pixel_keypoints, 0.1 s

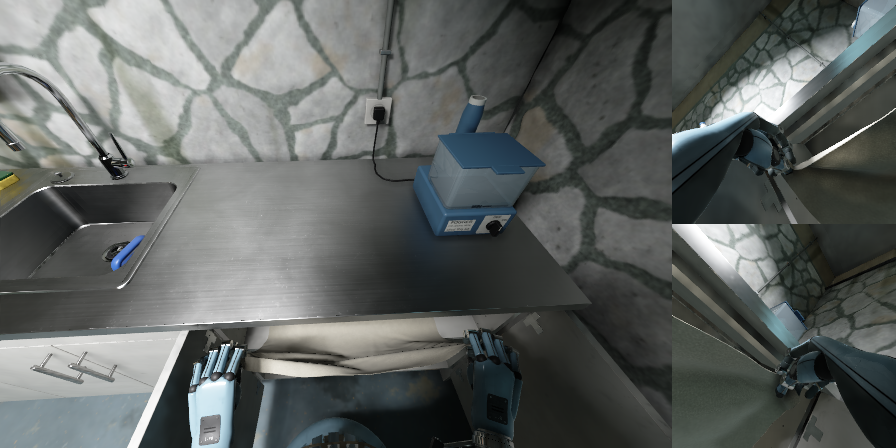R 309 277 551, 20 -3 98, 19 -98 -7, 0, tips 17 81 123, 25 93 126, 6 92 126, -11 91 122, -28 93 106. L -217 297 534, -9 -4 99, 8 100 5, 0, tips 15 -80 126, 25 -91 128, 6 -93 127, -11 -90 122, -27 -93 106. Camera 1400, 0 -70 -71

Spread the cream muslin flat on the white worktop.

R667733407640673427642661422t500507498i499496499m500498500r500500500l500500500 L366766399392695422390682417t502493497i499505498m500502499r500500500
